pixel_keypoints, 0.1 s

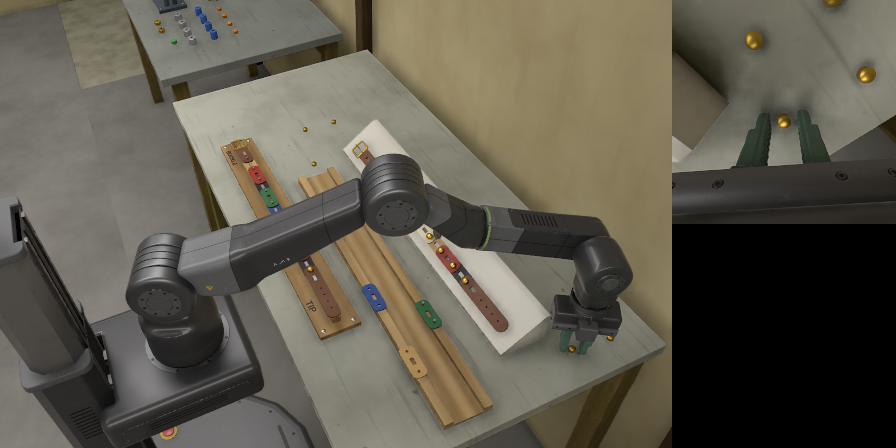R 451 232 1169, 5 71 70, 98 10 -17, 24. Base. Camera 1020, -5 -71 -70

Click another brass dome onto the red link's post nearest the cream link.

R749622500729679498740681502 B500500500
